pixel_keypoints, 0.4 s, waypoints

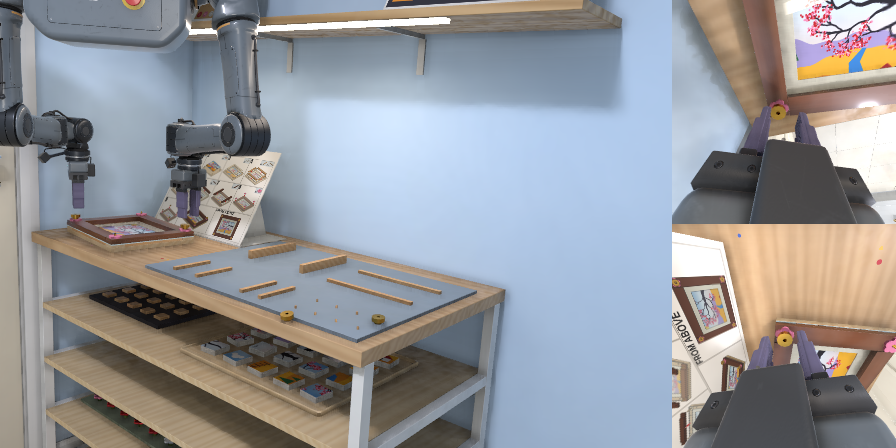R -415 -32 1735, -6 98 18, -50 13 -86, 37. L -744 -61 1784, -6 98 19, 42 19 -89, 37. Base. Camera 402, 6 -98 -18

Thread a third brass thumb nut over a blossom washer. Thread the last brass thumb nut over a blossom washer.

R353418499359480499345483499 L242406499244471499243466499 B449461471
